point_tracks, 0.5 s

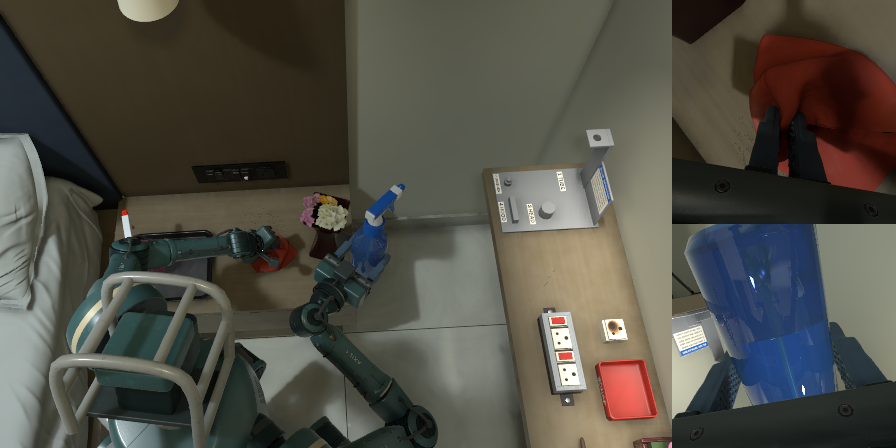R 70 55 1380, 59 -63 51, -80 -53 28, 70. L -180 62 1905, 36 5 93, -70 67 24, 9. Base. Camera 2110, -3 -44 -90
0: (334.6, 288.0, 1.319)
1: (386.2, 260.8, 1.367)
2: (351.2, 237.8, 1.393)
10: (252.9, 243.8, 1.794)
11: (269.4, 247.9, 1.909)
12: (276.3, 241.1, 1.902)
base: (0.000, 0.000, 0.000)

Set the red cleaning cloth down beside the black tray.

0: (334.6, 287.6, 1.319)
1: (384.9, 259.6, 1.368)
2: (352.4, 238.2, 1.392)
10: (243.6, 247.8, 1.795)
11: (261.3, 251.4, 1.910)
12: (267.1, 245.6, 1.904)
